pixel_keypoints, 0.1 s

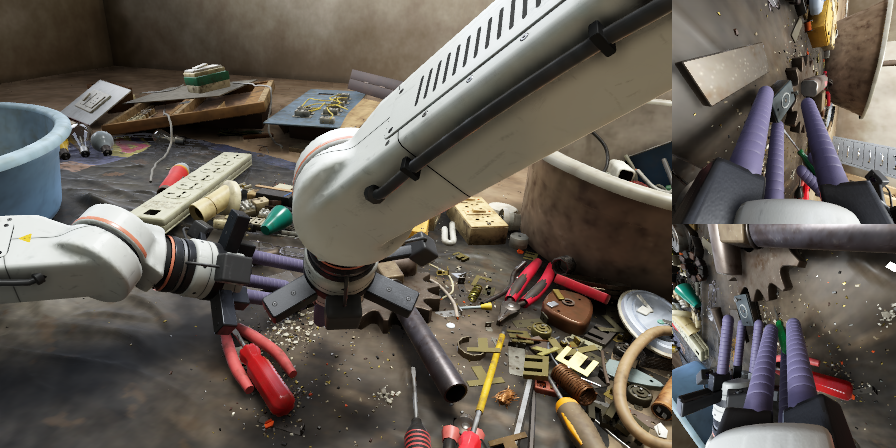R -5 103 571, -7 51 86, 90 41 -17, 14. L -56 83 661, 76 21 62, 39 -91 -17, 40. Camera 388, 2 -91 -42

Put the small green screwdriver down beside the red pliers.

R503594501484649498507666499 L378573504465570505451617502
